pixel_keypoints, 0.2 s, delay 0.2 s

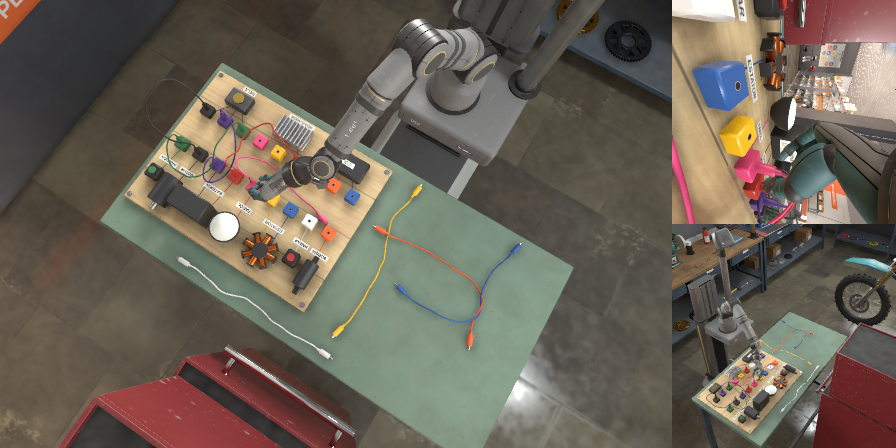R -200 -99 1159, -62 -24 74, -63 73 -29, 16, tips 12 19 104, 13 59 106, 6 36 61. Base. Camera 1159, 0 -24 -97

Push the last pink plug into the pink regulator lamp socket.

R454458475433434478421453476t500500500i500500500m500501501 B500500500
